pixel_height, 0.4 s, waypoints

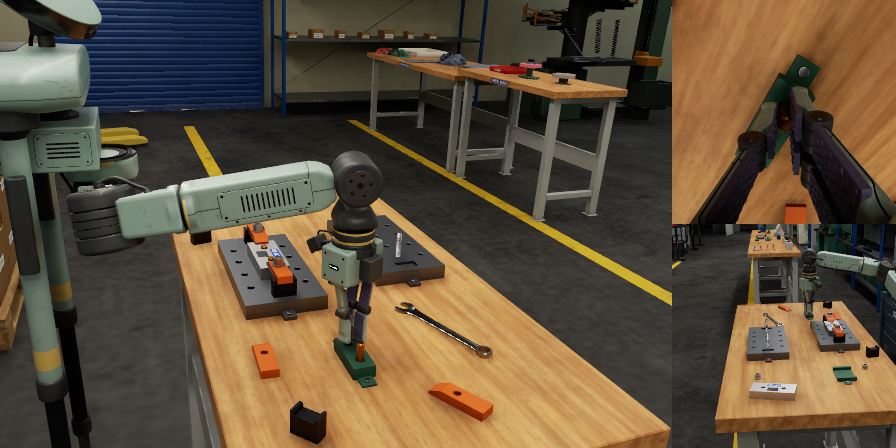R 36 494 844, 0 100 0, 66 0 75, 9. Base. Camera 540, 1 35 94, 100 -3 0

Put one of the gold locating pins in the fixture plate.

R351306080500500500491 B500500500
